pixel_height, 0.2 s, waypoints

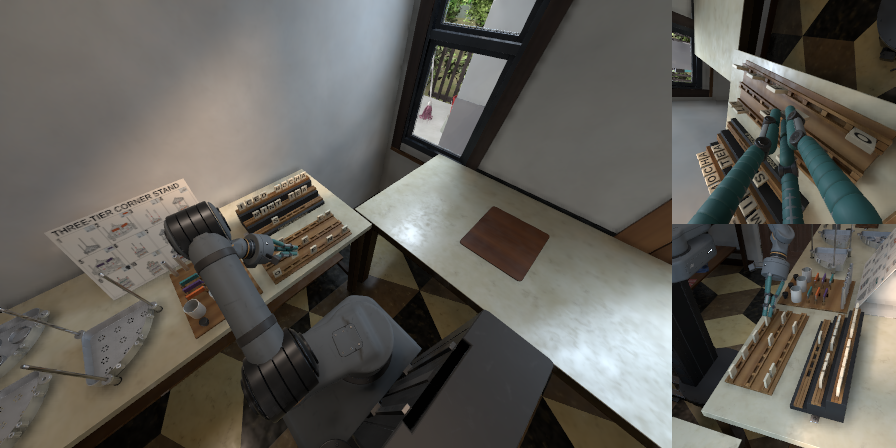R -168 735 492, 55 70 45, 28 35 -90, 11. Base. Camera 820, 0 76 65, 100 0 0

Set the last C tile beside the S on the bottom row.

R290238101498499502498 B500500500
